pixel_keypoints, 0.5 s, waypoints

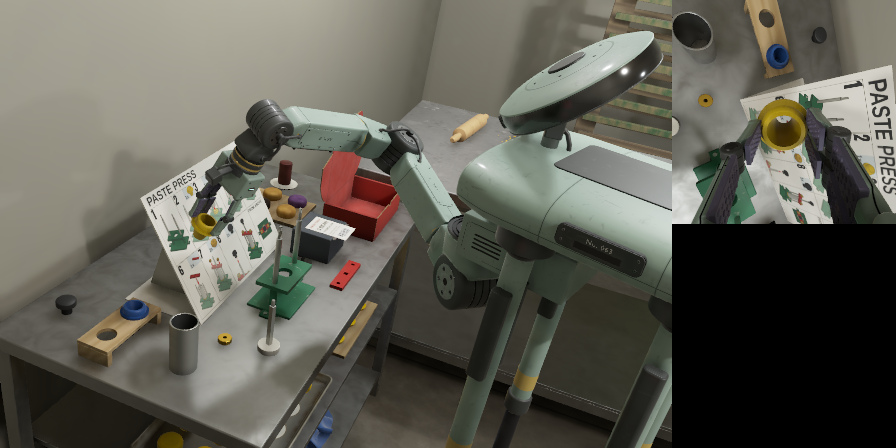R -254 -12 1291, -54 70 47, -65 -70 28, 45. Base. Camera 1654, 13 -88 -46

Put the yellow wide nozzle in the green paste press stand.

R457373566455459558441439571 B500500500
